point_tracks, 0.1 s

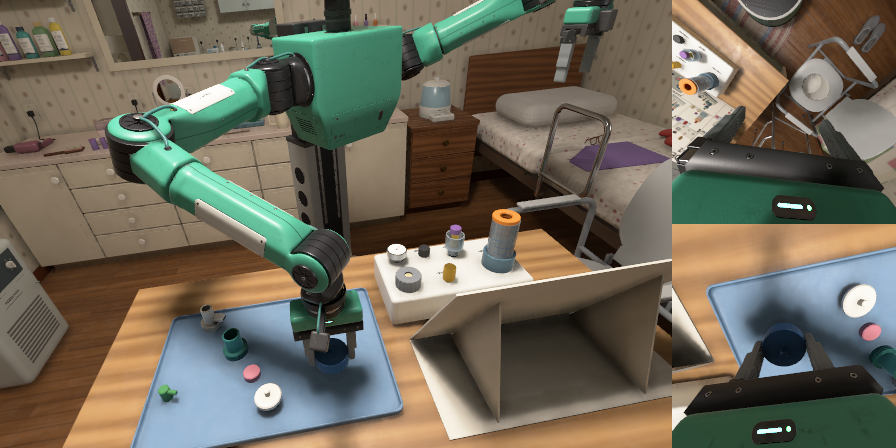R -8 227 614, 8 84 53, -99 14 -8, 59. L 517 -333 763, 8 84 53, 78 -38 49, 110. Base. Camera 579, -8 -84 -53
0: (324.1, 303.4, 0.550)
1: (352.5, 348.9, 0.618)
2: (308.1, 356.7, 0.611)
10: (589.9, 5.4, 0.699)
11: (585.5, 65.3, 0.795)
12: (558.8, 75.3, 0.731)
base: (0.000, 0.000, 0.000)

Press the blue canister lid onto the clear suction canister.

0: (347.9, 271.8, 0.544)
1: (370.6, 321.8, 0.611)
2: (332.6, 328.3, 0.605)
10: (589.9, 5.4, 0.700)
11: (585.6, 65.3, 0.796)
12: (558.8, 75.3, 0.731)
